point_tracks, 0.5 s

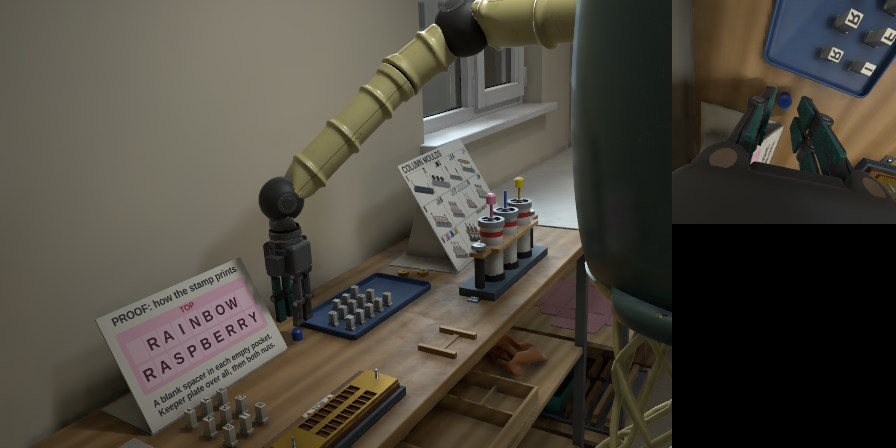R -84 175 1238, 8 96 27, 82 9 -57, 30. Camera 558, -8 -96 -27
0: (286.7, 253.7, 1.205)
1: (283.2, 308.4, 1.252)
2: (302.8, 312.8, 1.224)

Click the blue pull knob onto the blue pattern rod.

0: (289.0, 269.2, 1.215)
1: (285.5, 322.9, 1.262)
2: (305.0, 327.6, 1.233)
